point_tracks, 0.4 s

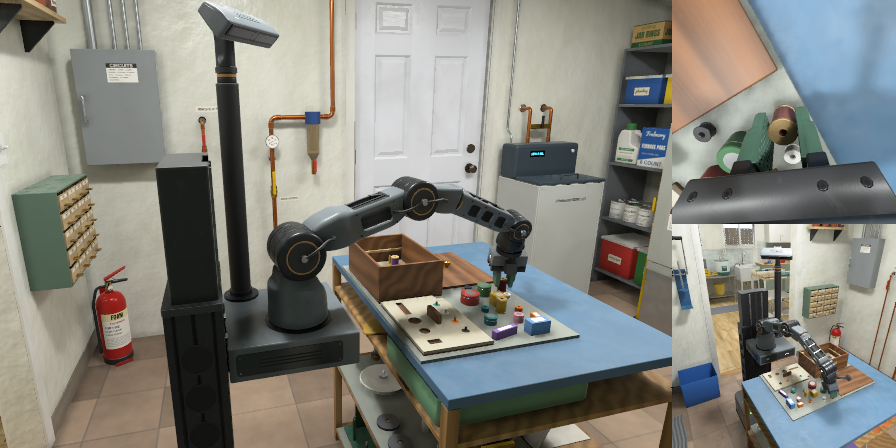R 492 167 1343, 2 86 50, 100 2 -7, 26. Base. Camera 561, -1 -96 -26
0: (508.7, 245.4, 1.282)
1: (493.8, 279.3, 1.344)
2: (509.8, 279.7, 1.341)
base: (0.000, 0.000, 0.000)

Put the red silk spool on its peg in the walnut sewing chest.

0: (509.3, 238.7, 1.277)
1: (498.8, 273.1, 1.338)
2: (506.0, 273.3, 1.337)
